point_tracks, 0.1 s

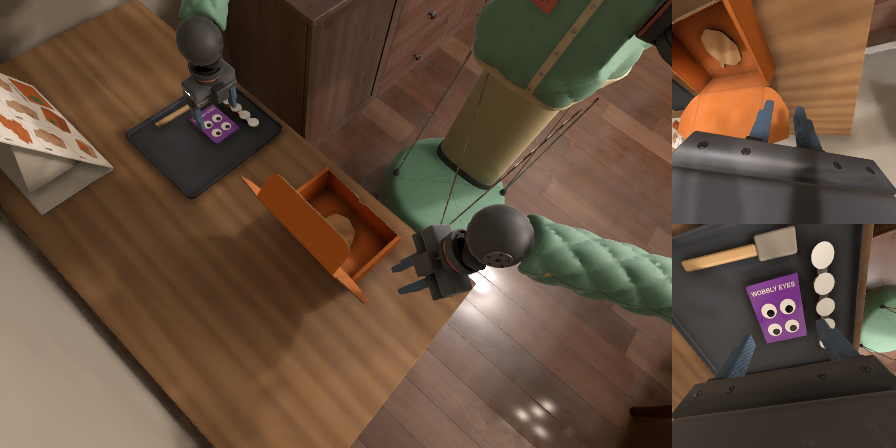R -287 -268 981, -11 42 90, 68 -63 38, 86. L 119 97 726, -52 39 76, 25 92 -30, 29. Base. Camera 866, 11 -42 -90
0: (206.8, 74.3, 0.873)
1: (197.7, 123.6, 0.961)
2: (232.6, 100.1, 1.001)
10: (451.6, 255.7, 0.635)
11: (406.1, 291.0, 0.719)
12: (397.9, 264.5, 0.733)
base: (0.000, 0.000, 0.000)

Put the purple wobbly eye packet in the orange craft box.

0: (201.5, 71.4, 0.878)
1: (193.8, 120.5, 0.967)
2: (227.3, 97.7, 1.006)
10: (451.8, 255.9, 0.634)
11: (406.3, 291.2, 0.719)
12: (398.0, 264.7, 0.733)
